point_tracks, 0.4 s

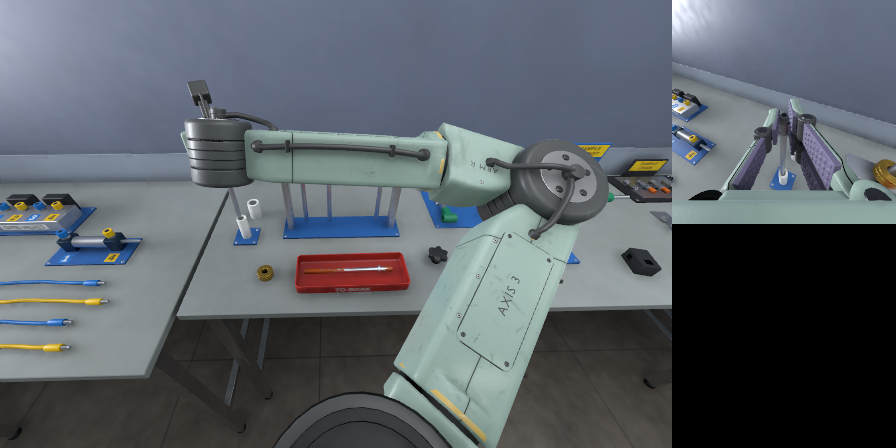R -231 -161 504, -42 -33 85, 89 -31 32, 10. Camera 511, 0 -72 -69
0: (216.7, 143.3, 0.403)
1: (205.7, 140.4, 0.499)
2: (222.2, 137.0, 0.509)

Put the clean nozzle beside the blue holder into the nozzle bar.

0: (222.8, 111.9, 0.347)
1: (219.4, 113.1, 0.449)
2: (231.6, 111.4, 0.454)
